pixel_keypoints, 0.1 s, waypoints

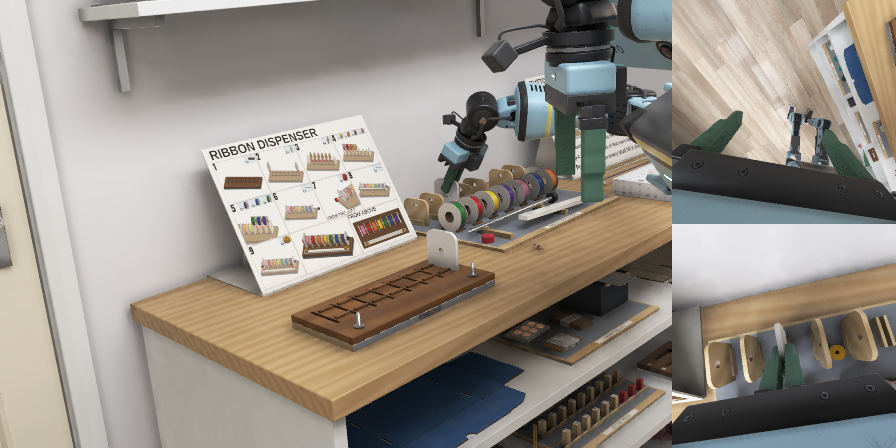R 264 -88 1853, -27 76 59, 72 -24 65, 5. L 256 -51 834, 8 96 28, 6 -28 96, 110. Base. Camera 523, -8 -96 -28

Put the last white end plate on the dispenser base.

R628372498608436499613434497 L739256500 B500500500
